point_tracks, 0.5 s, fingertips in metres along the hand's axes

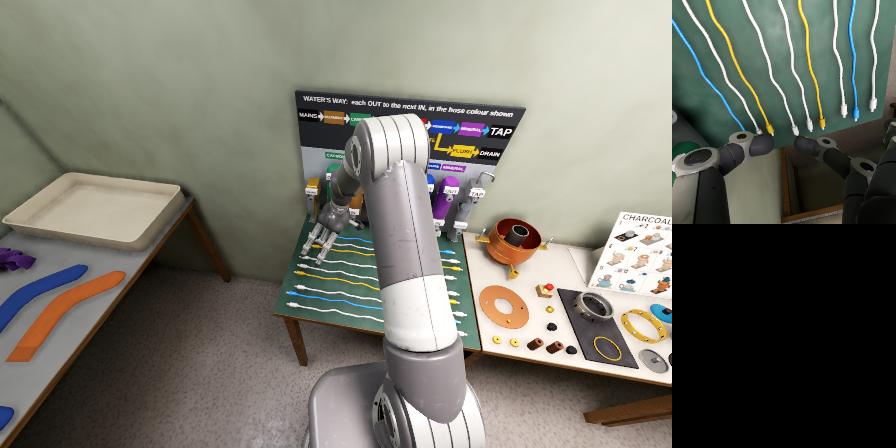R -24 53 1008, -19 63 75, -52 58 -63, 24, tips 0 -24 158, 30 124 157, 0 23 160, -30 124 157. Base. Head -8 48. Camera 1711, 0 -67 -74
0: (334.7, 216.3, 0.918)
1: (331.5, 233.7, 1.022)
2: (325.3, 240.8, 0.995)
3 thumb: (0.000, -0.024, 0.158)
4 index: (0.030, 0.124, 0.157)
5 middle: (0.000, 0.023, 0.160)
6 ring: (-0.030, 0.124, 0.157)
base: (0.000, 0.000, 0.000)
head: (-0.141, 0.838)

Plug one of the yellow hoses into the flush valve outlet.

0: (325.5, 215.1, 0.976)
1: (321.3, 232.4, 1.076)
2: (318.9, 240.4, 1.045)
5 middle: (0.000, 0.023, 0.161)
